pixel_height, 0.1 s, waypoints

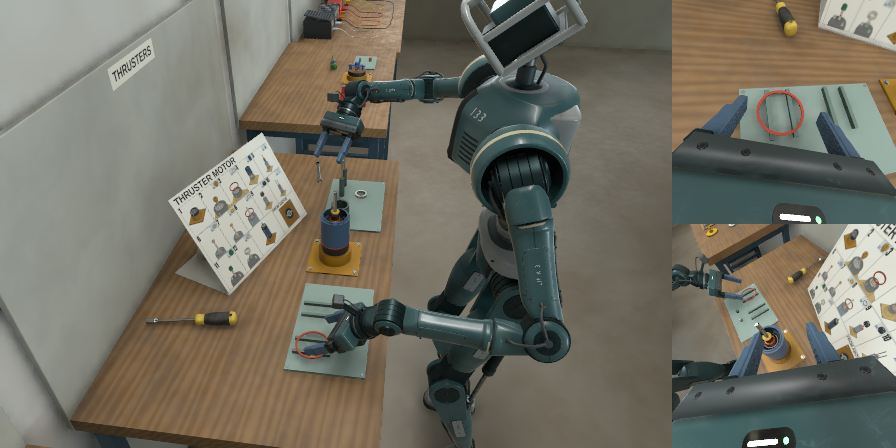R -19 696 1239, -40 60 -70, -87 0 49, 60. L -34 923 800, -71 63 33, 43 1 90, 97. Base. Camera 990, 0 60 80, 100 0 0

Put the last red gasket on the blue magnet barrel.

R328155294500500500500 L318335060 B500500500
